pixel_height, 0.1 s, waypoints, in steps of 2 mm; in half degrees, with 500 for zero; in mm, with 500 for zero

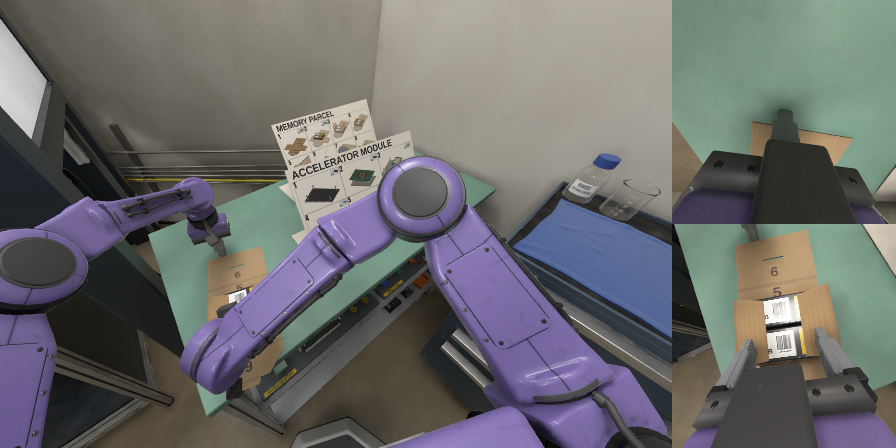R -214 518 233, -25 76 60, 92 0 39, 84. L -344 555 450, 0 100 1, 92 0 38, 0. Camera 1427, 0 70 71, 100 0 0

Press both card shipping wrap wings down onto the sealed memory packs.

R240316453499500500500 L221251437499499500500
